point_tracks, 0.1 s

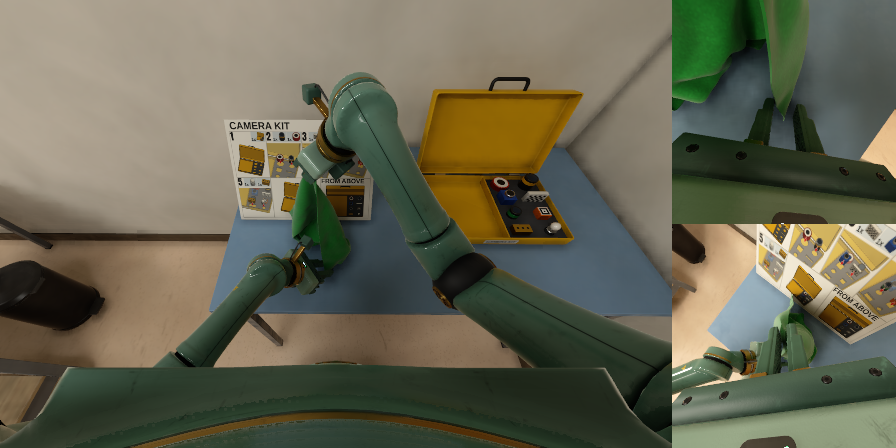R -51 -104 510, -40 19 90, 65 -63 42, 9. L -30 125 709, 57 8 82, 57 68 -46, 25. Base. Head 0 56. Camera 676, 0 -56 -83
0: (333.4, 143.9, 0.403)
1: (304.9, 175.7, 0.504)
2: (314.8, 167.9, 0.517)
10: (294.2, 270.7, 0.610)
11: (328.6, 273.8, 0.698)
12: (319.8, 261.5, 0.719)
base: (0.000, 0.000, 0.000)
head: (0.001, 0.976)

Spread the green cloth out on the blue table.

0: (333.4, 143.9, 0.403)
1: (305.3, 175.3, 0.505)
2: (314.4, 168.2, 0.516)
10: (294.4, 270.6, 0.611)
11: (328.0, 272.7, 0.700)
12: (320.5, 262.4, 0.718)
